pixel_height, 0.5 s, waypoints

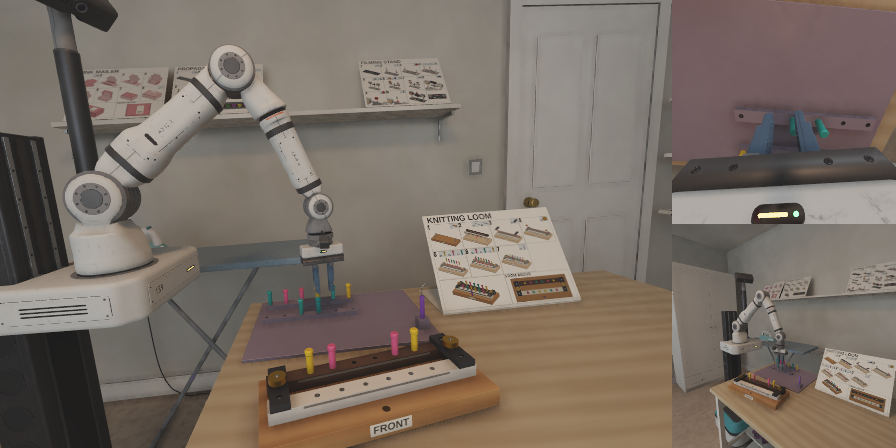R -51 296 800, 1 100 -1, -97 1 -25, 25. Base. Camera 406, -1 15 99, 100 6 0

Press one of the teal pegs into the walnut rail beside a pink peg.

R317289089501500500500 B500500500
